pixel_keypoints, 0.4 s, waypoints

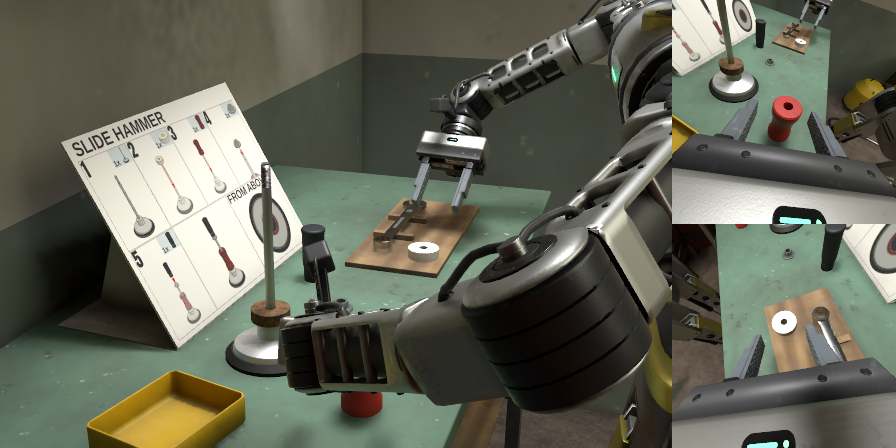R 165 -38 1452, -34 84 -42, -90 -15 42, 58. L 17 123 957, 14 7 99, 99 5 -15, 70. Base. Camera 546, -1 -94 -34

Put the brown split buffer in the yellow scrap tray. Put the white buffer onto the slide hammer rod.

R619376500 L434582568494617557417609556 B500500500
